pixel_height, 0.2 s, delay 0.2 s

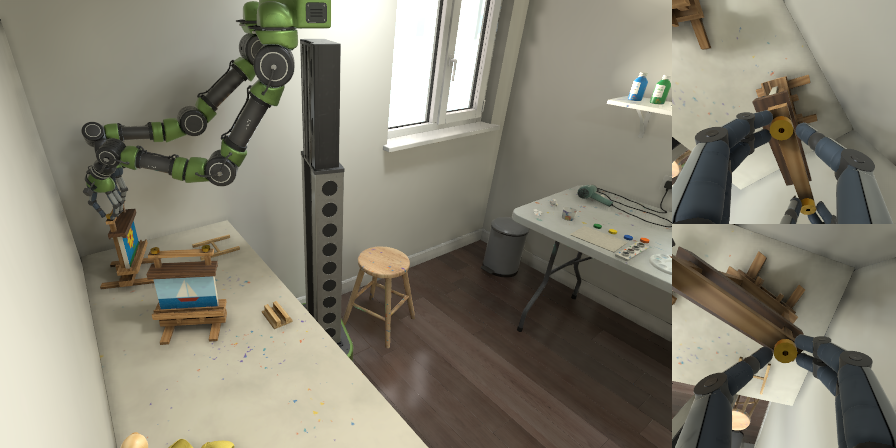R -811 653 1422, 0 100 -1, -81 1 58, 25, tips 0 -21 146, 12 20 147, -12 20 147. L -781 653 1278, 0 100 0, -99 0 14, 26, tips 0 22 146, 12 -21 147, -12 -21 147. Base. Camera 955, 1 47 88, 100 -1 0

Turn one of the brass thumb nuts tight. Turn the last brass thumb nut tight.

R118195301501501500493t500503499i500497499m500497499 L108213301500500500491t500495500i500505500m500505500 B500500500
